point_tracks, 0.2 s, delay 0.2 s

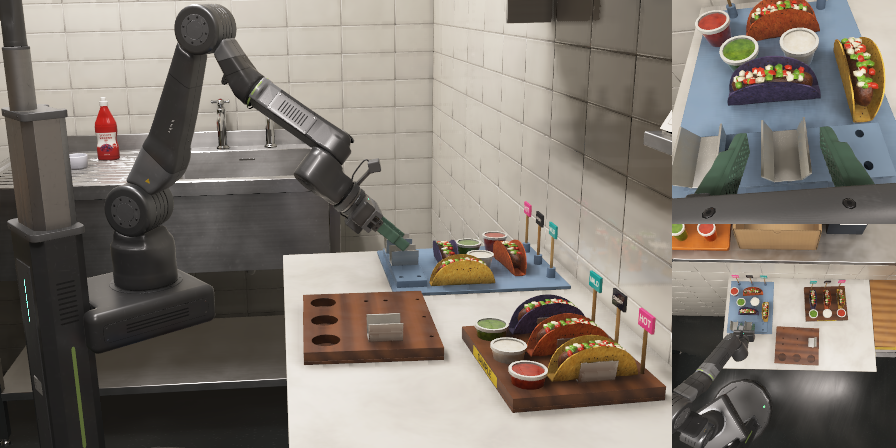R 132 31 1683, 77 60 22, 7 26 -96, 62. Base. Camera 561, -2 -96 -27
0: (354.8, 202.8, 1.657)
1: (395.9, 232.6, 1.722)
2: (401.5, 243.8, 1.643)
base: (0.000, 0.000, 0.000)

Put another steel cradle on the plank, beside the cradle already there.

0: (361.0, 211.3, 1.661)
1: (401.8, 239.9, 1.728)
2: (408.0, 251.8, 1.649)
